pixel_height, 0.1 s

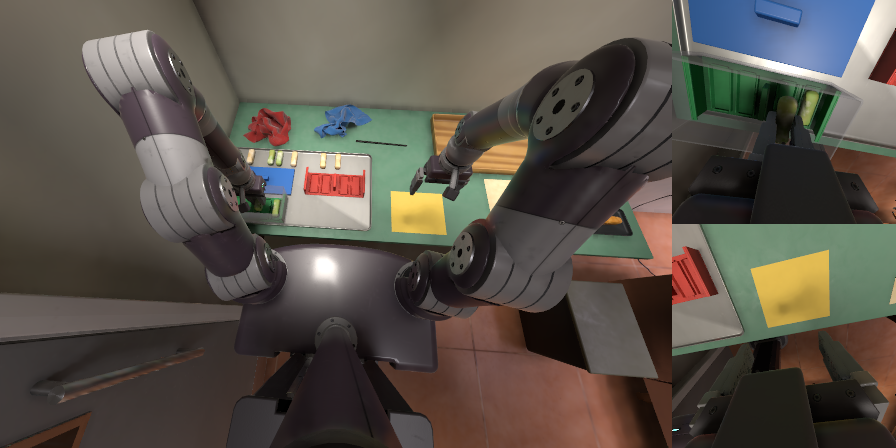R 271 559 319, 0 100 0, 100 0 -8, 94. L -266 686 354, 0 100 3, 100 0 -3, 23. Base. Camera 778, 0 93 36, 100 0 0

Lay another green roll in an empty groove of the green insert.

R430189218 L260203056500499500497
